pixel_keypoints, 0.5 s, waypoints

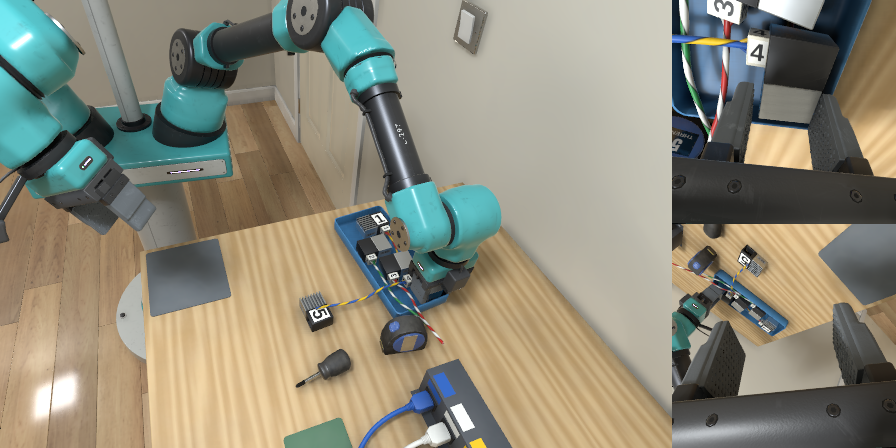R -278 -10 554, 46 63 63, -84 7 54, 70. L 173 113 765, -8 66 75, 91 -26 33, 45. Camera 652, 5 -71 -70

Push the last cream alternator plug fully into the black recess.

R204386500307483500268491500 L616474445619536450586554456
